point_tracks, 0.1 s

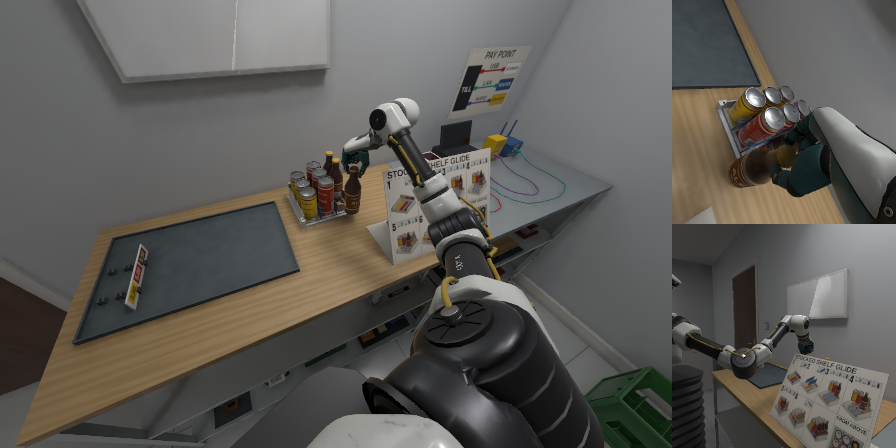R 58 -166 720, -1 66 75, -87 -38 32, 13, tips 14 28 124, 15 66 125, 7 45 63, -10 43 56, -22 42 51. Base. Head -40 43. Camera 602, 2 -71 -70
0: (355.9, 135.8, 0.630)
1: (357.5, 172.8, 0.715)
2: (348.5, 169.8, 0.726)
3: (0.014, 0.028, 0.124)
4: (0.015, 0.066, 0.125)
5: (0.007, 0.045, 0.063)
6: (-0.010, 0.043, 0.056)
7: (-0.022, 0.042, 0.051)
base: (0.000, 0.000, 0.000)
head: (-0.698, 0.749)

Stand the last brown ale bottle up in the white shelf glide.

0: (355.1, 137.6, 0.633)
1: (355.0, 173.7, 0.720)
2: (349.5, 171.8, 0.726)
3: (0.016, 0.046, 0.118)
4: (0.018, 0.048, 0.119)
6: (-0.010, 0.044, 0.056)
7: (-0.021, 0.042, 0.051)
head: (-0.696, 0.749)
